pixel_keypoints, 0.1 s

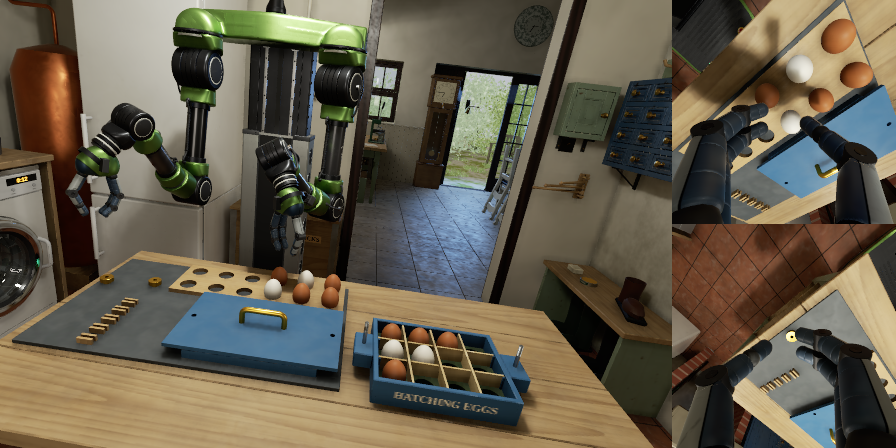R -588 -35 904, -21 96 21, 62 -4 79, 25, tips 0 -22 145, 12 20 146, -12 20 146. L -124 58 946, -7 96 26, 66 24 -71, 34, tips 0 26 145, 12 -25 147, -12 -25 146. Base. Camera 501, 12 -94 -32

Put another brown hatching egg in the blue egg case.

R263405500247477496272477503t500500500i500500500m500500500 L448477526452548523440537529t500500500i500500500m500500500 B500500500
